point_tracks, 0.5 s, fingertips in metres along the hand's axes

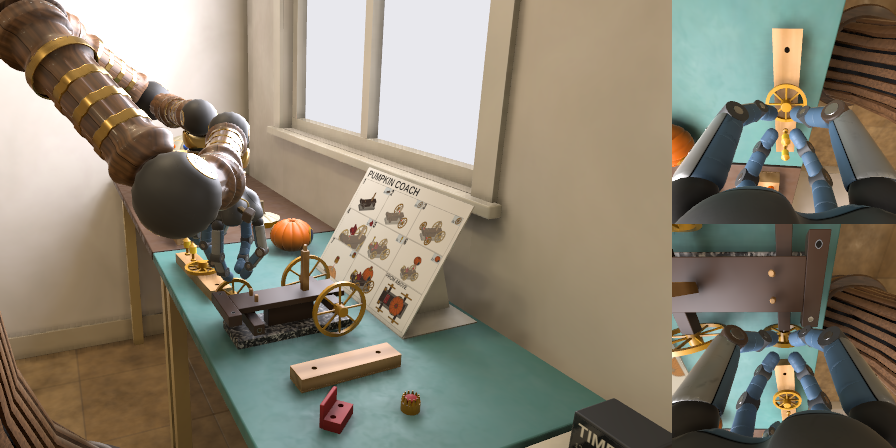R -213 95 1170, -2 96 27, -95 -10 30, 29, tips 0 -25 179, 24 0 178, 0 24 178, -23 0 178. L -321 27 1362, -3 96 29, -23 28 -93, 32, tips 0 26 178, 27 0 179, 0 -26 178, -26 0 179. Base. Camera 546, 3 -96 -29
0: (230.8, 212.7, 1.138)
1: (243.2, 270.0, 1.163)
2: (222.2, 267.1, 1.177)
3 thumb: (0.000, -0.025, 0.179)
4 index: (0.024, 0.000, 0.178)
5 middle: (0.000, 0.024, 0.178)
6 ring: (-0.023, 0.000, 0.178)
10: (200.7, 185.8, 1.327)
11: (197.6, 237.3, 1.338)
12: (207.3, 231.0, 1.386)
13 thumb: (0.000, 0.026, 0.178)
14 index: (0.027, 0.000, 0.179)
15 middle: (0.000, -0.026, 0.178)
16 ring: (-0.026, 0.000, 0.179)
base: (0.000, 0.000, 0.000)

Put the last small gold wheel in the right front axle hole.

0: (273.1, 192.5, 1.027)
1: (272.8, 242.1, 1.106)
2: (250.4, 230.9, 1.111)
4 index: (0.024, 0.000, 0.179)
5 middle: (0.000, 0.025, 0.178)
6 ring: (-0.025, -0.001, 0.178)
10: (198.6, 196.6, 1.332)
11: (195.6, 247.9, 1.343)
12: (205.3, 241.2, 1.391)
